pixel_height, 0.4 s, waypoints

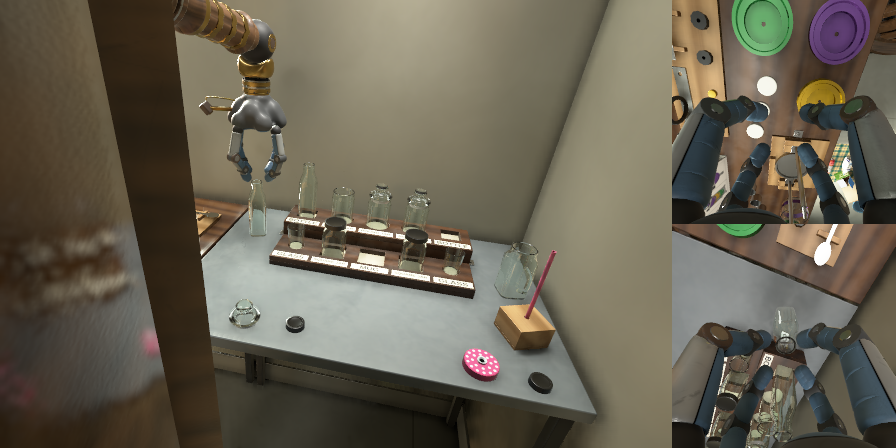R -166 317 850, -1 100 0, 58 1 82, 49, tips 0 -35 179, 34 0 179, 0 34 179, -34 0 179. L -497 326 710, 0 100 0, 65 0 -76, 59, tips 0 39 179, 40 0 179, 0 -39 179, -39 0 179. Base. Camera 493, 3 47 88, 100 -7 0

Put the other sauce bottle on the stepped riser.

R256178154500500500490t500505500i495500500m500495500r505500500 L084186167t500500500i500500500m500500500r500500500 B500500500
